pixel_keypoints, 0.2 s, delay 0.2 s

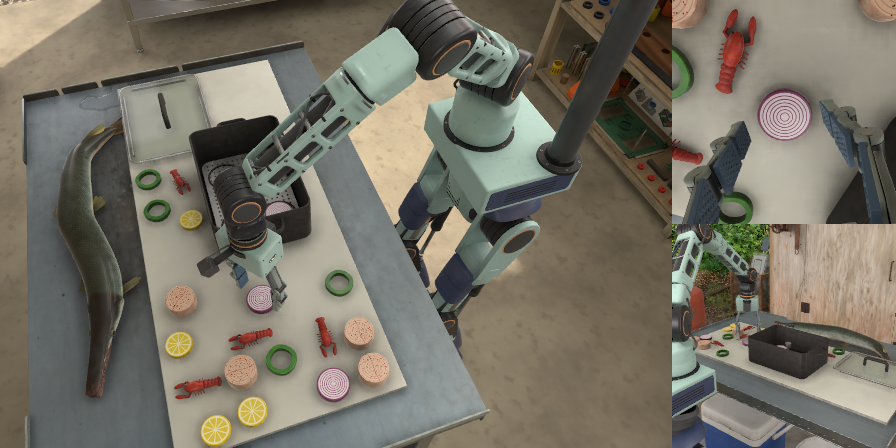R -145 125 1024, -1 59 81, -83 -45 32, 76. Base. Camera 957, 1 -59 -81

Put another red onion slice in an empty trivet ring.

R418554517439618519410590512 B500500500
